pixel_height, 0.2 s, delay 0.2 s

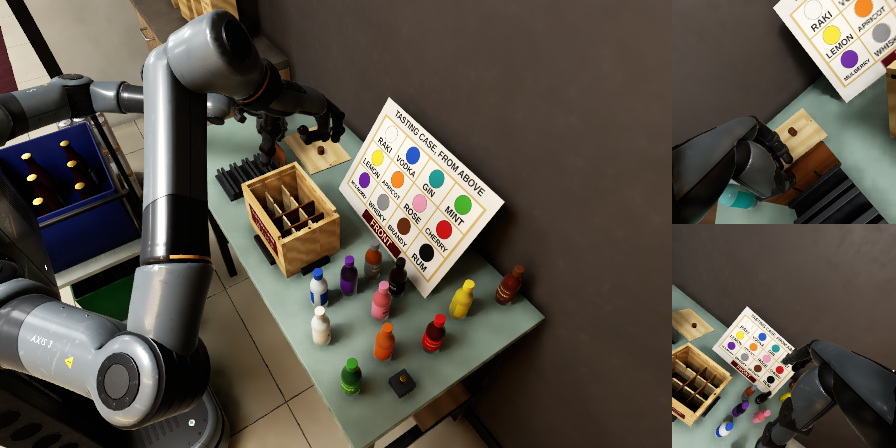R -60 439 525, 0 100 0, 83 0 56, 96, tips 17 -13 122, 29 106 123, 6 107 125, -13 40 67. L -185 796 985, 0 100 1, -87 0 -49, 10, tips 17 -34 123, 25 -60 124, 6 -60 124, -13 -41 66. Base. Camera 911, 0 77 64, 100 1 0

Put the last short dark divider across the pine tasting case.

R298144472t500500500r500500500 L273139107500500500491t500495500i500505500m500508500r500500500 B500500500
